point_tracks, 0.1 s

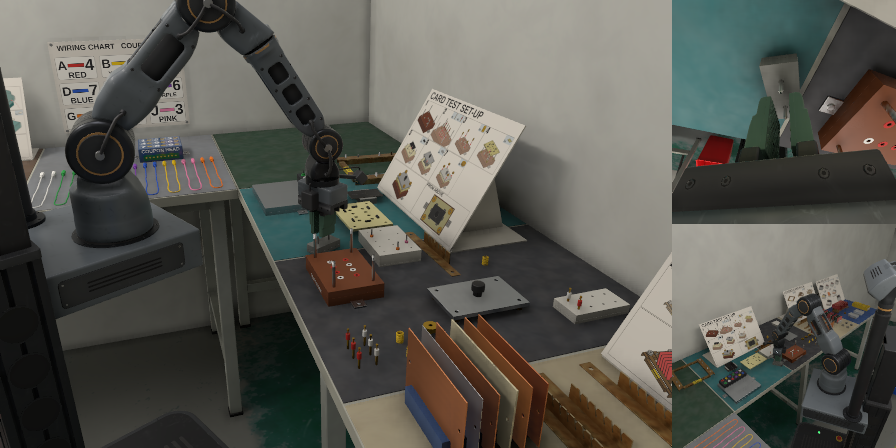R -28 8 1247, 0 92 40, 74 27 -62, 14. Base. Camera 557, -1 -92 -40
0: (321.4, 173.6, 1.199)
1: (316.1, 224.8, 1.258)
2: (327.6, 229.2, 1.237)
base: (0.000, 0.000, 0.000)

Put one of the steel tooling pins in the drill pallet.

0: (321.0, 179.5, 1.205)
1: (315.8, 230.3, 1.263)
2: (327.2, 234.7, 1.242)
